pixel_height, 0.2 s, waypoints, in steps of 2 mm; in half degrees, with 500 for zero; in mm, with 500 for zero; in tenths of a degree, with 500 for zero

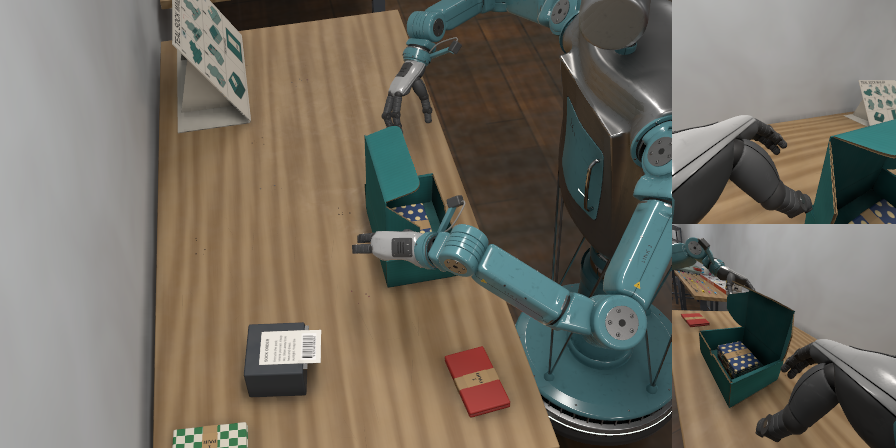R 92 1185 1493, 17 88 -44, -80 -13 -58, 72, tips 15 3 125, 21 91 125, 4 90 125. L 14 1151 1096, -13 70 70, 99 11 8, 72, tips 15 -3 125, 21 -91 126, 4 -91 125. Base. Camera 2119, -5 71 71, 100 7 0

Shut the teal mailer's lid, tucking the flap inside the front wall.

R386120475490510497500t500500500m500500500 L383240485500500503501t500500500i500500501 B500500500
